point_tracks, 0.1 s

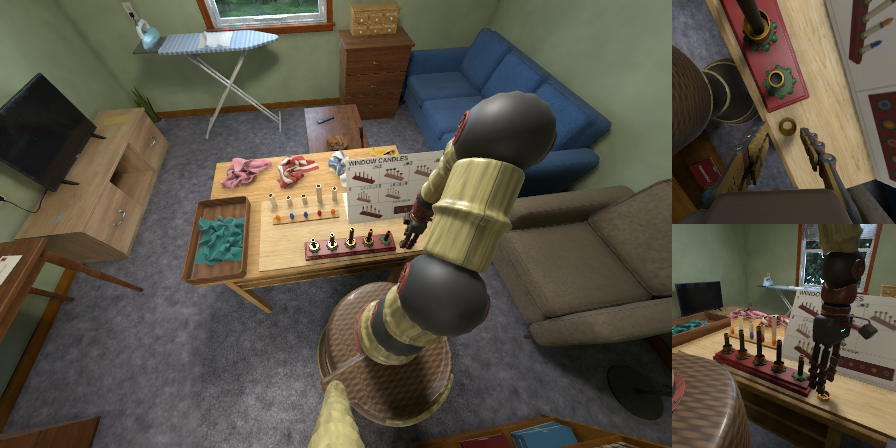R 299 64 947, 0 52 85, 21 -83 51, 52. Camera 926, 0 -52 -86
0: (414.3, 223.2, 0.844)
1: (405.2, 245.6, 0.928)
2: (406.0, 230.8, 0.965)

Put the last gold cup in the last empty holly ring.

0: (414.0, 223.2, 0.856)
1: (405.7, 245.3, 0.940)
2: (405.5, 230.5, 0.977)
